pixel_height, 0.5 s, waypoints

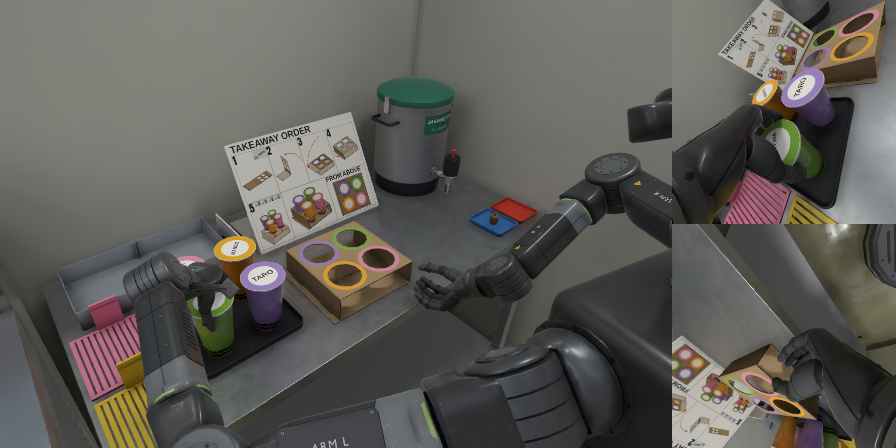R 205 675 787, -74 8 67, 13 99 3, 26, tips 15 27 124, 21 68 125, 4 67 126, -12 68 121, -27 70 109. L -232 624 632, 2 99 14, -13 14 -98, 82, tips 23 -4 125, 21 -109 123, -1 -93 130, -21 -86 123, -32 -103 103. Base. Camera 748, 0 56 83, 100 0 0

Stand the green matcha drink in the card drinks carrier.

R423274073500500500501t500499501i500500500m500500500r500500500l500500500 L210285178500500500485t494482500i500500500m501512500r502513499l504499499 B500500500
